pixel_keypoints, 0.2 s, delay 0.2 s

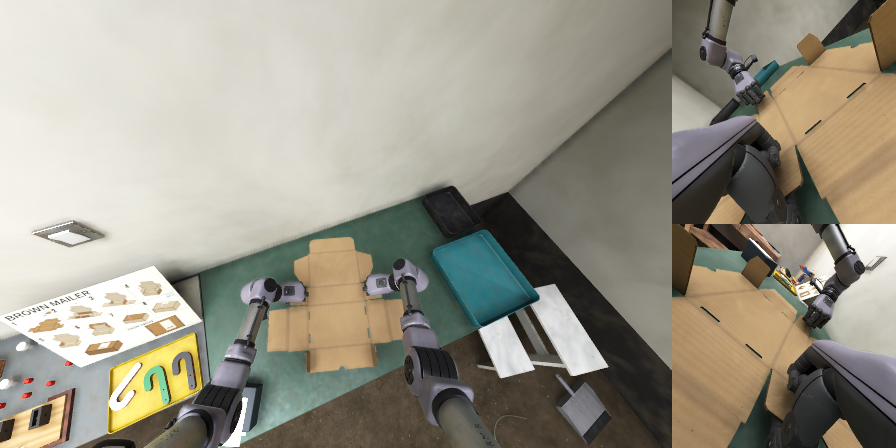R 144 281 926, -12 40 91, -99 2 -14, 10, tips 16 17 108, 22 42 64, 5 44 74, -11 40 66, -27 38 59. L -144 304 914, 11 38 92, -99 12 7, 10, tips 15 -17 108, 22 -42 63, 5 -43 74, -11 -40 66, -27 -38 59. Base. Head 8 62. Camera 952, 0 -47 -88

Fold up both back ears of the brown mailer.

R543592449529597451525597448t500500500i500500500m500500499r500499500l500500500 L454604449468606453473605450t500500501i500500500m500500499r500500500l500500500 B500500500
